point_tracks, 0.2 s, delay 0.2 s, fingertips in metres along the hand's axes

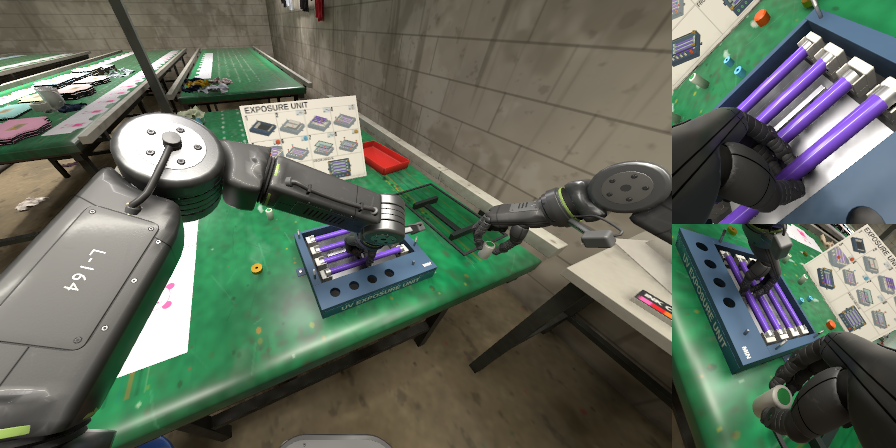R 312 46 458, 0 74 67, -78 -41 46, 14, tips 14 26 104, 20 53 105, 6 52 105, -8 36 47, -18 35 43. L 75 89 553, 9 83 55, 35 49 -80, 10, tips 13 -29 105, 19 -52 104, 3 -52 102, -8 -34 56, -18 -33 50. Base. Head 0 42. Camera 472, 0 -74 -67
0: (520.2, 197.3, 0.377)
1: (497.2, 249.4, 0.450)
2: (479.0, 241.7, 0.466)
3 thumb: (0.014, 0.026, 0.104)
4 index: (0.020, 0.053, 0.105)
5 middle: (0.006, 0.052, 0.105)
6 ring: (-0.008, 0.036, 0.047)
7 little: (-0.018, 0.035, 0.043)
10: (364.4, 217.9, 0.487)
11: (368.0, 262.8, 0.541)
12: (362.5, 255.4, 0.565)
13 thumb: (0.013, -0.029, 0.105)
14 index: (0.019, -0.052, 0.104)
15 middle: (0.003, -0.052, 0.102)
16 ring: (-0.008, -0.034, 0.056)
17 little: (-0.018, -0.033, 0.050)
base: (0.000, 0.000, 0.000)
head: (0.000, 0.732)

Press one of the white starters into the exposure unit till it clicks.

0: (520.2, 197.3, 0.377)
1: (493.4, 247.8, 0.453)
2: (482.6, 243.3, 0.462)
3 thumb: (0.015, 0.040, 0.099)
4 index: (0.019, 0.046, 0.103)
5 middle: (0.005, 0.043, 0.101)
10: (364.1, 220.5, 0.492)
11: (366.8, 263.5, 0.550)
12: (363.1, 258.5, 0.566)
13 thumb: (0.015, -0.049, 0.098)
14 index: (0.018, -0.043, 0.101)
15 middle: (0.003, -0.045, 0.100)
16 ring: (-0.008, -0.034, 0.055)
17 little: (-0.017, -0.032, 0.050)
head: (-0.002, 0.732)
